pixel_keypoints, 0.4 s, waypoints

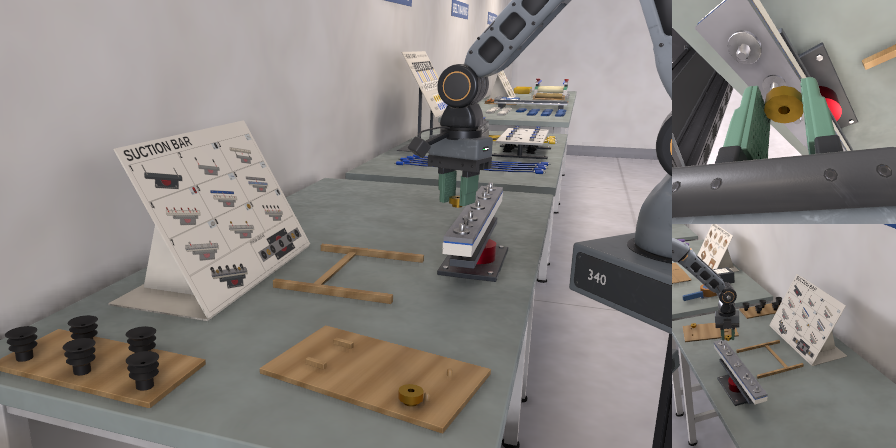R 211 -49 1114, 0 97 26, -75 -17 64, 29. Base. Camera 416, 0 -96 -27

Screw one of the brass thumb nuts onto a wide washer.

R642334616644427626634427602 B500500500
